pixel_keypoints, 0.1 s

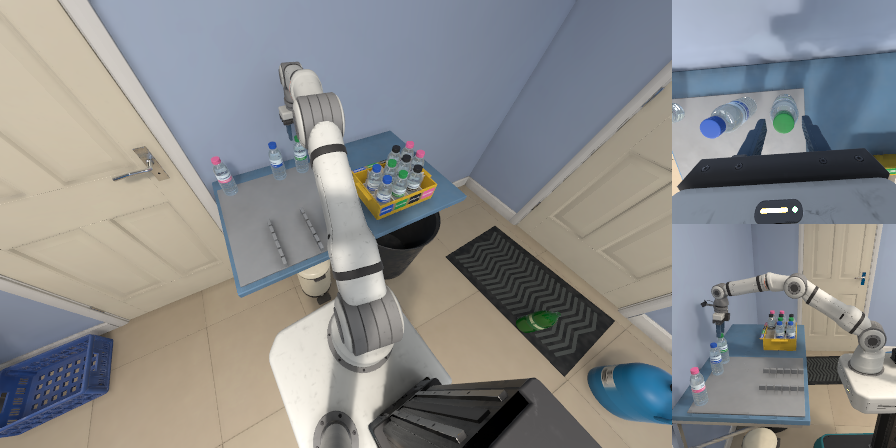R -154 -359 903, -6 49 87, 89 -36 27, 51. Base. Camera 692, 0 -60 -80

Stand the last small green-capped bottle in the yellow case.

R458330513
